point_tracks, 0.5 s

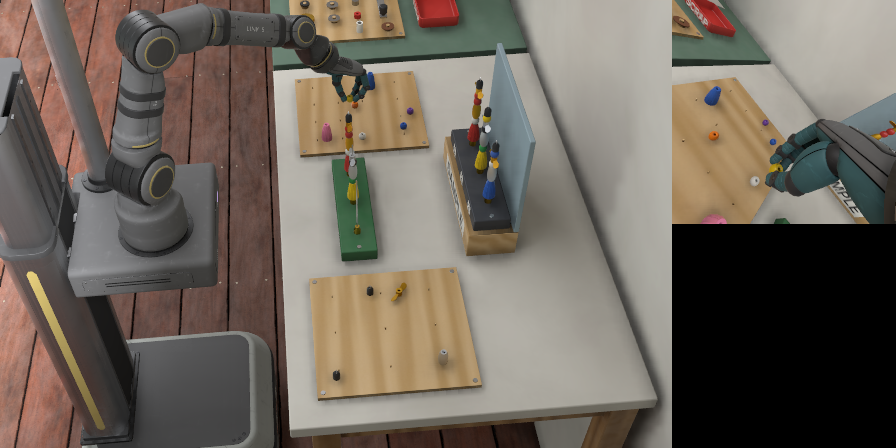R 29 -269 1830, 3 67 74, 98 -17 11, 9, tips 13 28 105, 20 48 106, 6 51 105. Base. Camera 1286, -3 -67 -74
0: (347.5, 48.1, 1.741)
1: (341.9, 95.9, 1.829)
2: (355.4, 93.7, 1.832)
3: (0.013, 0.028, 0.105)
4: (0.020, 0.048, 0.106)
5: (0.006, 0.051, 0.105)
base: (0.000, 0.000, 0.000)

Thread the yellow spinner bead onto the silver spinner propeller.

0: (347.6, 36.9, 1.601)
1: (343.6, 88.8, 1.689)
2: (353.8, 87.7, 1.690)
3: (0.013, 0.032, 0.104)
4: (0.020, 0.046, 0.105)
5: (0.006, 0.049, 0.105)
